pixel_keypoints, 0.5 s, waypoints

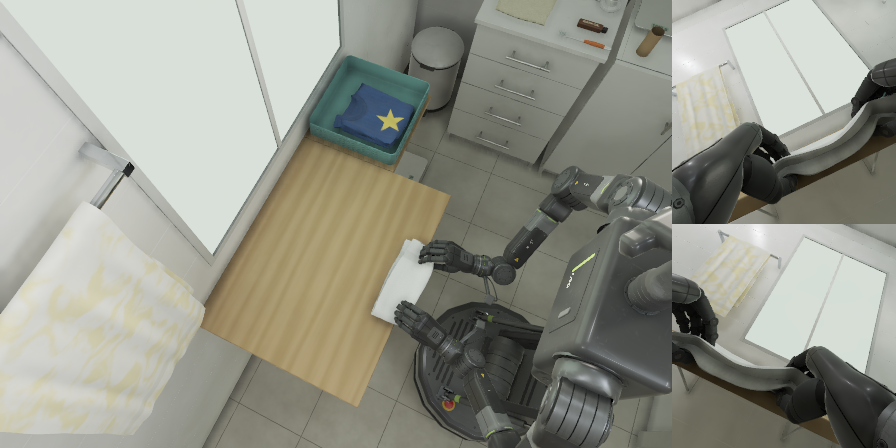R 264 117 1454, -84 12 53, -51 -53 -68, 7, tips 16 43 120, 20 65 124, 4 66 124, -13 66 122, -27 66 109. L 200 240 1401, -58 -36 73, 52 53 67, 21, tips 15 -28 124, 21 -63 125, 4 -66 125, -13 -64 122, -27 -65 109. Base. Camera 1405, -4 -39 -92

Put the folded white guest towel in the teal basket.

R628552496590559495587555499t502517493i500483495m501492498r501495500l500496500 L601657498571627493568622503t500492500i500509500m500508500r500509499l500509500
